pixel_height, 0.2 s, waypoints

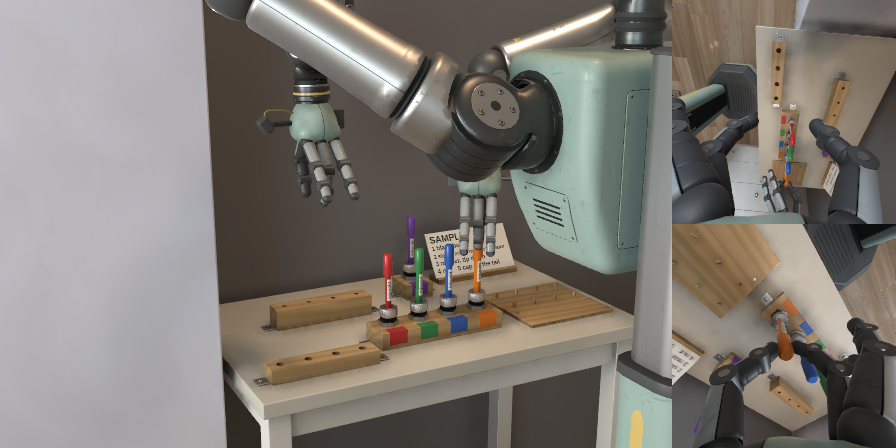R 255 483 1615, -1 100 -9, -18 -9 -98, 11, tips 0 -13 143, 23 77 145, 0 15 146, -23 85 142. L -40 348 1449, 1 100 -5, -41 5 91, 59, tips 0 39 144, 23 -103 129, 0 -38 147, -23 -102 129. Base. Camera 647, 0 27 96, 100 2 0

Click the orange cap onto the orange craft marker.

R477243156501499500490t500527486i500500500m500457470r500500500 L314191299500500500501t500500500i500500500m500499500r500500501 B500500499
